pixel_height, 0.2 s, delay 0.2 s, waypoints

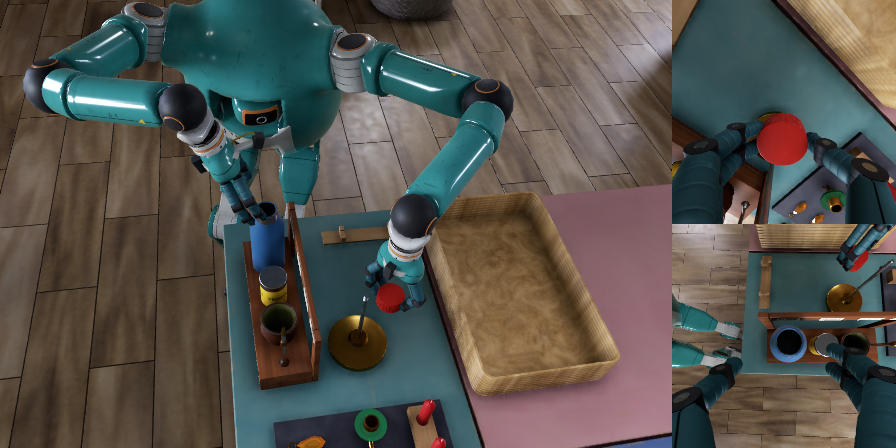R -109 806 711, 38 92 8, 24 -1 -97, 92, tips 0 -55 145, 12 54 147, -12 54 147. L 165 938 585, -1 100 -1, 74 0 -68, 43, tips 0 30 145, 12 -29 146, -12 -31 146. Base. Camera 1069, 5 78 63, 100 -6 0

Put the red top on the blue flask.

R237211209512518429501t500499500i500500500m500500500 L349252196501486500486t500477493i500518496m500520495 B500500500
